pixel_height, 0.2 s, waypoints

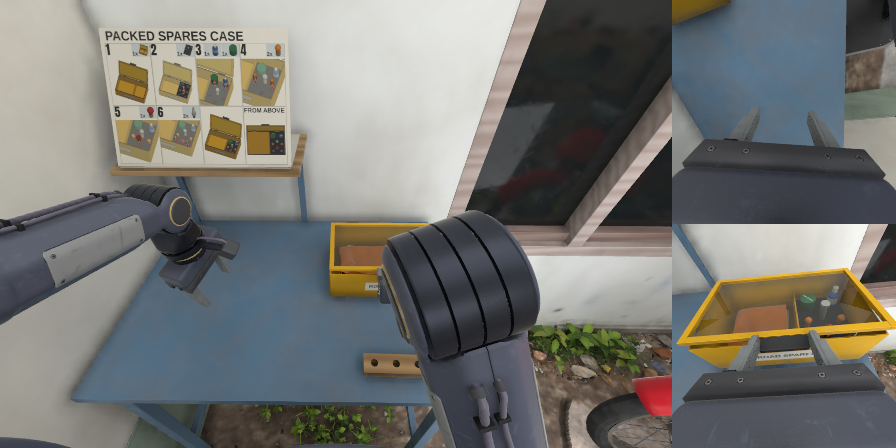R 151 569 456, 1 49 87, 100 0 -1, 70. L -247 475 353, 4 99 14, -30 15 -94, 68. Base. Head 0 41. Camera 696, 0 66 75, 100 0 0

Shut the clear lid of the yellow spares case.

R394277112500500500497 L214283221 B500500500
